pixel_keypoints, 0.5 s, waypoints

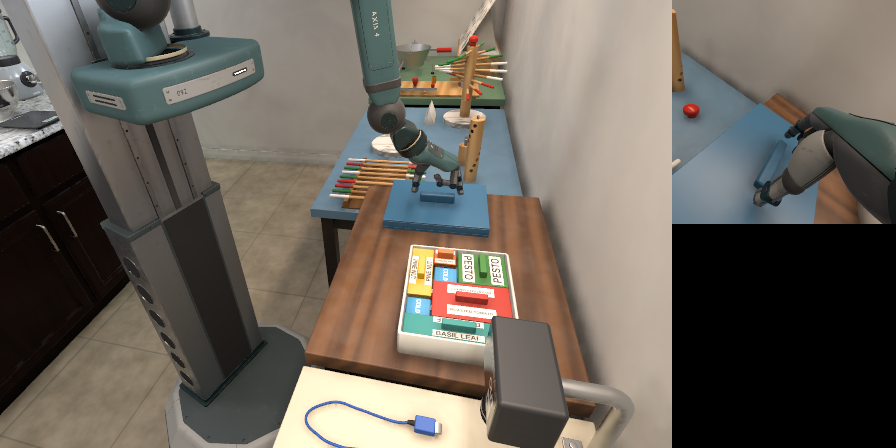R 237 -82 913, 12 67 73, 97 7 -22, 61, tips 15 -5 124, 15 99 126, 6 44 74. Base. Camera 538, -7 -81 -58

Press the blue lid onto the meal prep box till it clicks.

R604395513584454510616456512t500503500i500494500m500500500 B500500500
